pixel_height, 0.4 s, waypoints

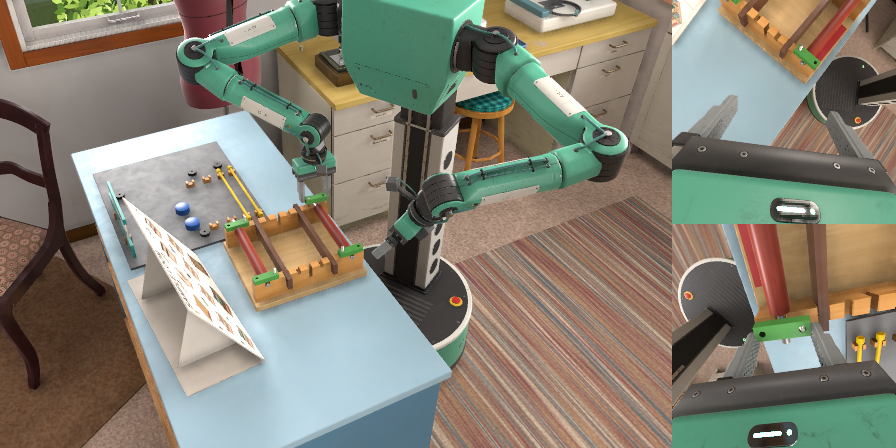R -58 1159 1484, -1 100 -2, -91 -2 -41, 63. L 131 1030 1155, -43 85 30, 57 0 82, 110. Base. Camera 1267, 0 65 76, 100 0 0

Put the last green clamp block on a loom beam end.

R313197096502500498490 L391238237500500500500 B500500500
